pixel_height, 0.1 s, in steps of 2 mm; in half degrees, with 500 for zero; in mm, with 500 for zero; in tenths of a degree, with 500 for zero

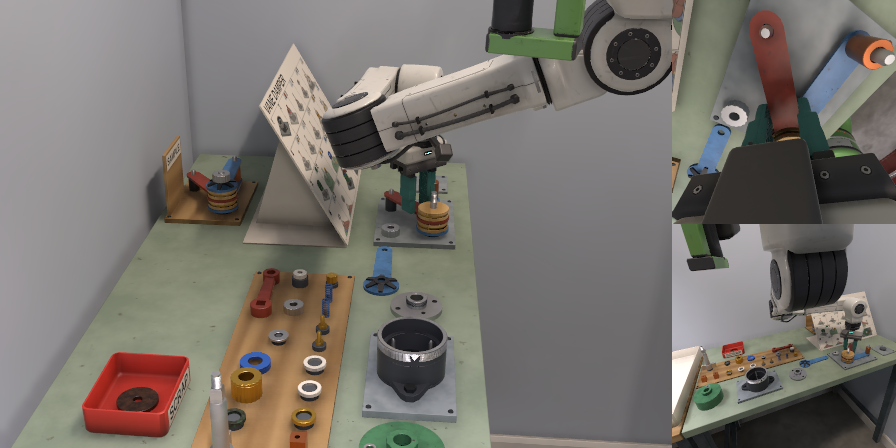R 150 689 1516, 0 100 0, 83 0 57, 31. Base. Camera 1603, 0 44 90, 100 0 0

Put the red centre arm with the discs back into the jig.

R416203455500500500510 B500500500
